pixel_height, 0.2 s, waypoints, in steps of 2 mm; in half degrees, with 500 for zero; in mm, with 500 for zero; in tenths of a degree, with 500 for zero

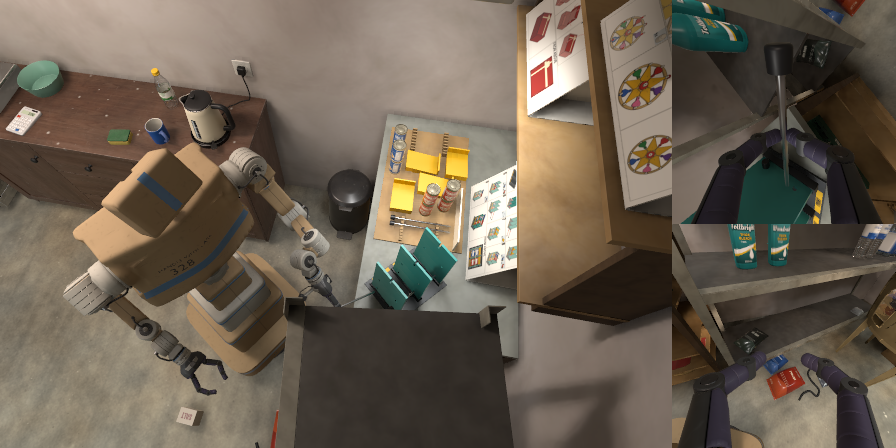R -432 1514 114, 69 52 -50, -56 -6 -83, 40, tips 0 -29 146, 0 28 147. L -12 1396 355, 46 76 -46, -44 64 63, 2, tips 0 10 145, 0 -9 146. Base. Camera 2306, -1 90 44, 100 1 0

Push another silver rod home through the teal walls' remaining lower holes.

R218383396500500500501t500501500i500501499 L338308449504493494498t500488494i500518490 B500500500
